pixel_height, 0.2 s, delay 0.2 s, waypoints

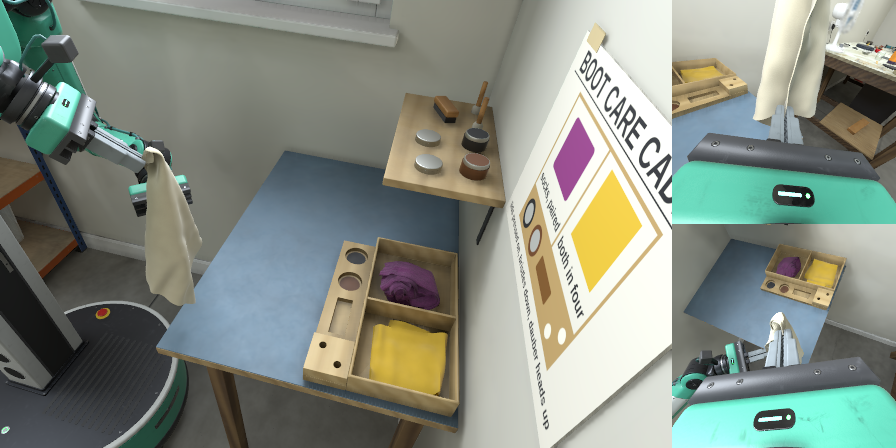R -272 335 492, 66 72 21, 31 -1 -95, 2. L -281 544 567, 47 21 -86, -88 0 -48, 2. Base. Camera 731, 5 66 75, 100 -7 0

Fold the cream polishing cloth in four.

R137162393500500500498 L175231184500501500498 B499500500
